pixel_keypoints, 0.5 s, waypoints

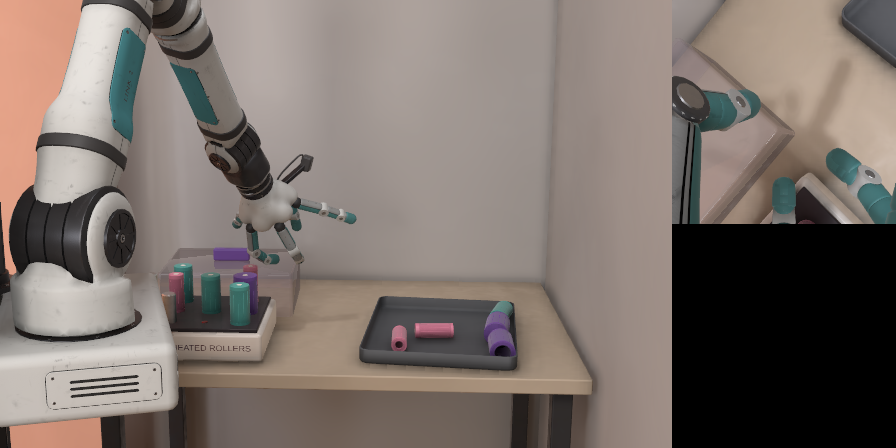R -81 32 1727, 33 62 71, -22 78 -58, 62, tips 0 -39 146, 113 -37 129, 23 32 146, -23 32 146, -112 -36 129. Base. Camera 554, 0 -98 -22

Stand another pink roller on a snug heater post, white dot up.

R539512474544563475540612470t500500500i500500500m500500500r500500500l500500500 B500500500
